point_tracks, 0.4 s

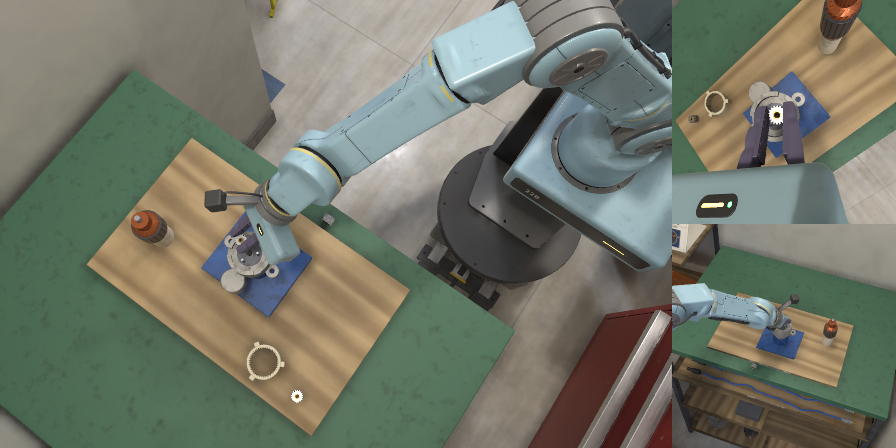R -149 16 835, -64 46 61, -42 -88 22, 16. Base. Camera 975, 0 -24 -97
0: (283.9, 194.6, 0.761)
1: (243.0, 243.5, 0.831)
2: (234.1, 222.8, 0.839)
base: (0.000, 0.000, 0.000)

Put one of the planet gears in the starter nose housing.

0: (285.1, 197.0, 0.773)
1: (242.4, 240.0, 0.845)
2: (237.7, 228.6, 0.849)
